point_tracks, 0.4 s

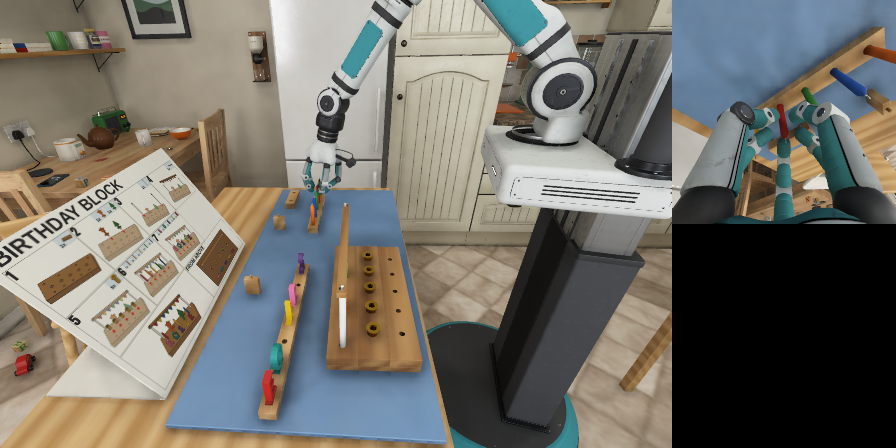R -55 -113 970, -19 84 51, -98 -19 -6, 29, tips 0 -23 147, 22 -7 146, 13 18 146, -14 18 147, -22 -7 147. Base. Camera 473, -2 -86 -51
0: (323.9, 148.6, 0.909)
1: (325.0, 187.7, 0.971)
2: (309.2, 184.5, 0.968)
3: (0.000, -0.023, 0.147)
4: (0.022, -0.007, 0.146)
5: (0.013, 0.018, 0.146)
6: (-0.014, 0.018, 0.147)
7: (-0.022, -0.007, 0.147)
base: (0.000, 0.000, 0.000)

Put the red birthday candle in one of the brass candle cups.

0: (324.1, 149.7, 0.910)
1: (324.9, 188.6, 0.972)
2: (309.3, 185.4, 0.970)
3: (0.000, -0.022, 0.147)
7: (-0.021, -0.007, 0.147)
